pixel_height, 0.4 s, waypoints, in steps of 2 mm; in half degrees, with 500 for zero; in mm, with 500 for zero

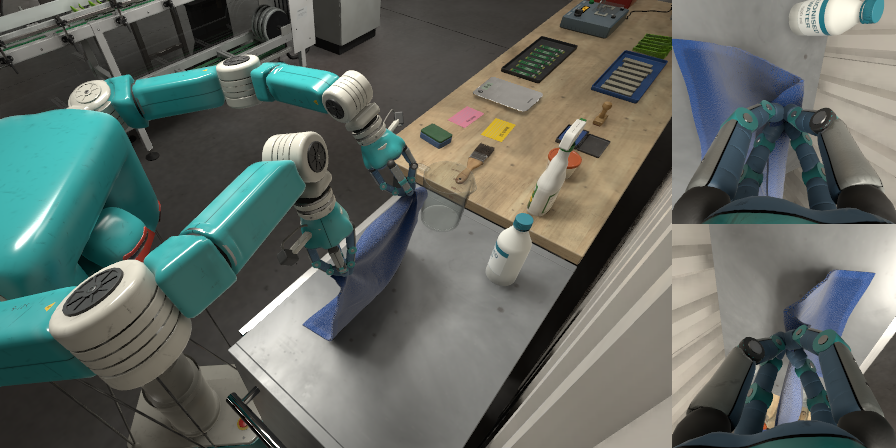R -6 552 410, 28 94 -18, -18 24 95, 1, tips 0 -3 124, 6 0 120, 0 12 123, -5 0 127. L 121 558 610, 53 81 -24, 84 -47 28, 4, tips 0 7 124, 8 0 124, 0 -9 123, -8 0 125. Camera 1773, -2 73 68, 100 3 0

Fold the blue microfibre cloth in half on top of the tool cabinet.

R372308573500500500499t500525480i474500478m500466473r540500464 L428224569496498484496t500474480i465500470m500535472r536500467
